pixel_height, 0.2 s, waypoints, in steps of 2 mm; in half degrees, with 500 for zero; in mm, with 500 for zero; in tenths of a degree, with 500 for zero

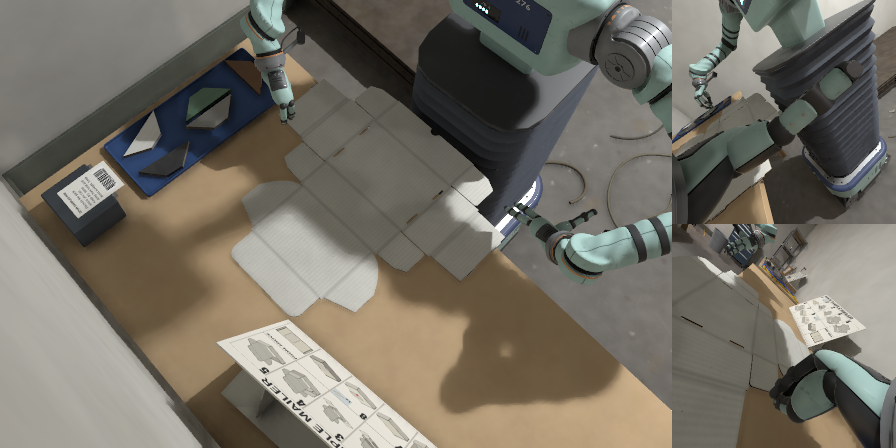R -96 1329 839, 5 99 -16, 25 -16 -96, 0, tips 9 37 101, 19 40 104, 3 42 106. L 428 1348 564, 20 97 16, 65 0 -76, 81, tips 102 -1 27, 23 -120 81, 4 -128 87. Base. Camera 2194, 1 92 40, 100 -1 0

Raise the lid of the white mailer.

R277115432502504501500t500500500i500499500m500499499 L540237423500500500500t500500500m500499498 B500500500
